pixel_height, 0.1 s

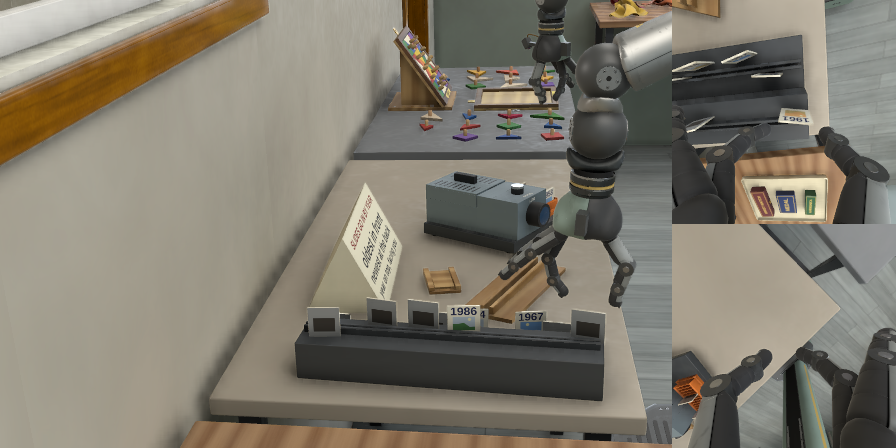R 486 510 2255, 0 100 0, 83 0 56, 27, tips 0 -23 145, 23 99 132, 0 21 147, -23 103 129. L 316 562 1239, -7 100 3, 90 7 -43, 56, tips 0 51 145, 23 -103 128, 0 -23 147, -23 -103 128. Base. Camera 702, -2 34 94, 100 6 0

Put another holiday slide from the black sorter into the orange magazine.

R548094193500500500501t500500500i500503498m500500500r500500500 L579293133500499500500t500500500i500499500m500500500r500500500 B500500500
